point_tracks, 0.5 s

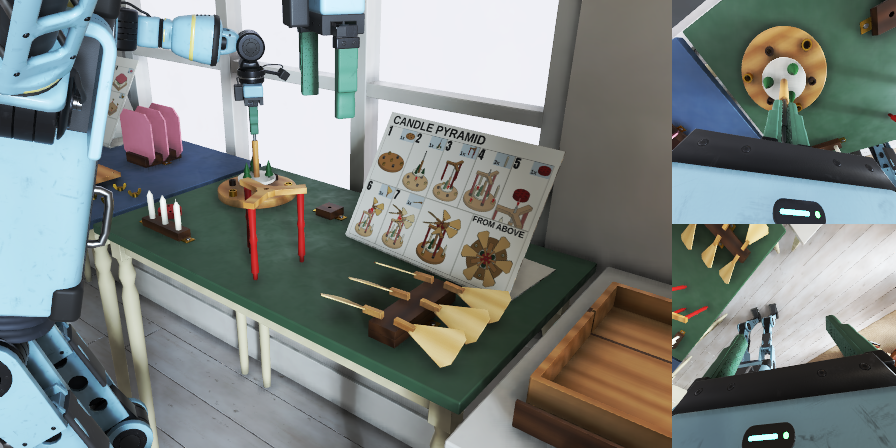R -11 -147 714, 0 91 41, 34 38 -86, 110. L -210 -245 1605, 0 91 41, 18 41 -90, 8. Base. Camera 613, 0 -91 -41
0: (324.6, -18.2, 0.665)
1: (307.7, 83.1, 0.769)
2: (345.4, 106.9, 0.658)
10: (250.7, 80.9, 1.555)
11: (253.6, 129.2, 1.592)
12: (252.9, 126.3, 1.617)
base: (0.000, 0.000, 0.000)

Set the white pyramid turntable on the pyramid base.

0: (324.4, -18.6, 0.664)
1: (307.5, 82.9, 0.769)
2: (345.2, 106.6, 0.658)
10: (250.6, 80.9, 1.555)
11: (253.8, 130.2, 1.584)
12: (252.6, 125.4, 1.625)
